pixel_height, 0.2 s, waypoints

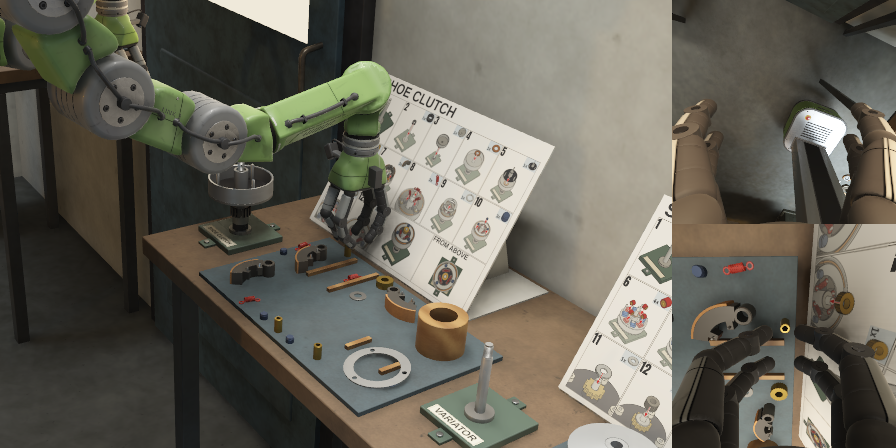R 68 706 1445, -1 100 0, 81 1 59, 20, tips 18 -18 147, 18 18 146, -18 18 147, -18 -18 147. L -402 594 1815, 0 100 0, 82 0 -58, 126, tips 18 74 147, 18 -74 147, -18 -74 147, -18 74 147. Base. Camera 762, 2 43 90, 100 -5 0

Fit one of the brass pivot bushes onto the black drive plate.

R354234054500501499501t500500500i500500500m500499499r500501500 L114087168 B500500500
